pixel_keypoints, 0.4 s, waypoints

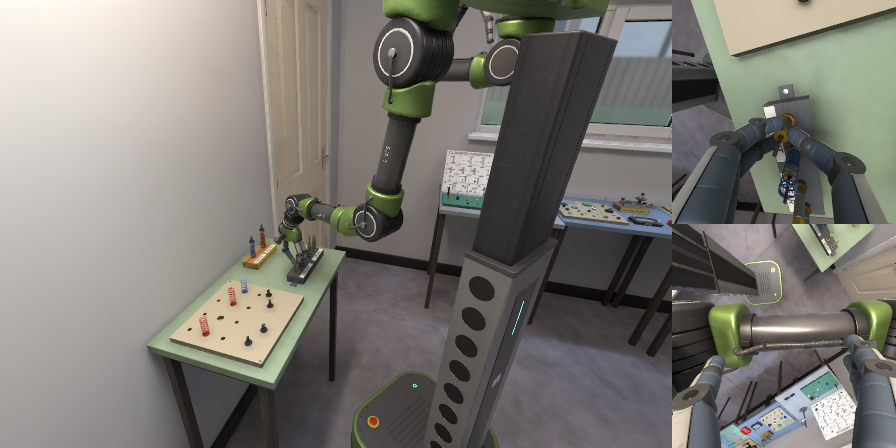R 402 -567 959, -2 90 43, -63 -34 70, 126, tips 0 -75 146, 12 74 147, -12 74 147. L -150 138 1173, 14 93 33, -82 -8 57, 5, tips 0 12 145, 12 -9 147, -12 -10 146. Base. Camera 1537, 2 -90 -43

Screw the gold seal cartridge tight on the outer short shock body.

R637154500 L451513484455555490464552505t500504500i500495500m500495500 B500500500
